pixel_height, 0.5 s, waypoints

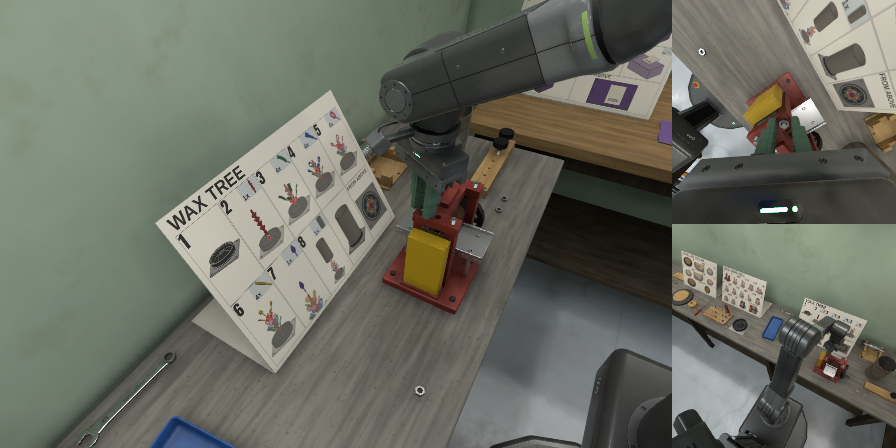R 119 447 501, 0 100 0, -47 0 89, 20. Camera 626, -3 69 72, 100 5 0

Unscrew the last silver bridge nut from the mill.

R422205179500476500486
